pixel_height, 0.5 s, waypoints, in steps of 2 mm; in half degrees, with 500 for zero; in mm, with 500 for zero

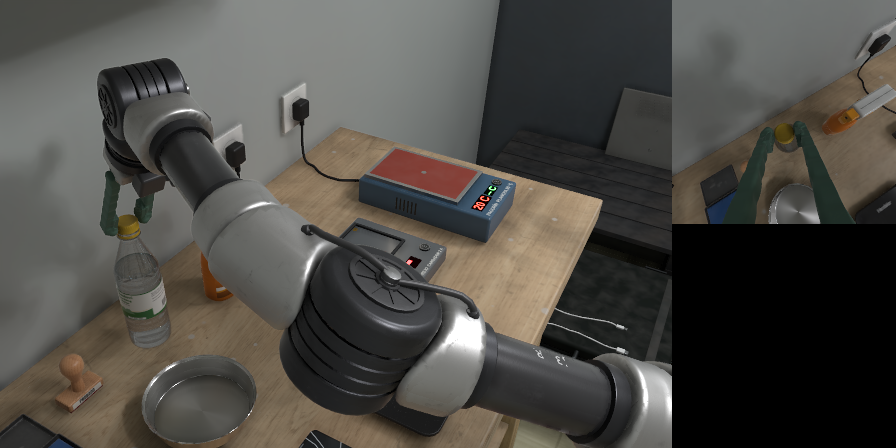R -278 517 740, -32 85 41, 77 -1 63, 30. Camera 1623, 0 58 82, 100 -1 0

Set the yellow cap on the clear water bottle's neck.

R123222549498560500470
